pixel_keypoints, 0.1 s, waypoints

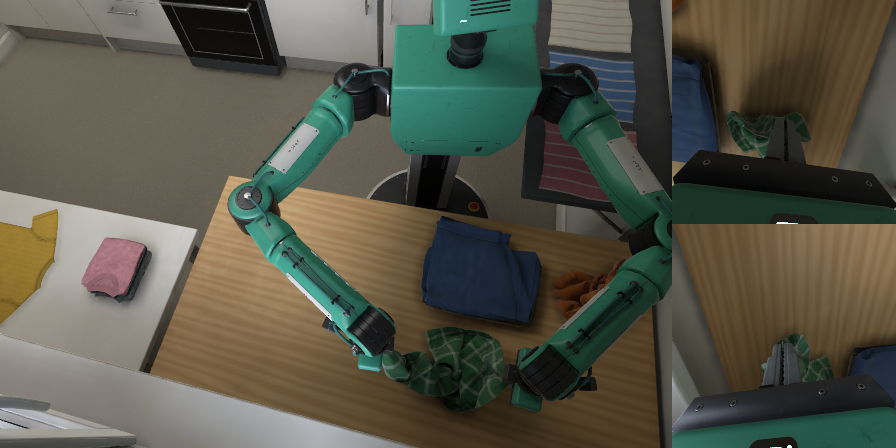R 86 293 989, 9 44 89, 15 -89 43, 2. L 389 348 928, 10 43 89, -32 87 -38, 2. Base. Camera 1984, -9 -43 -90

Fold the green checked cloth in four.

R533668493533689496535679493 L693726491676741493677731491 B501500500
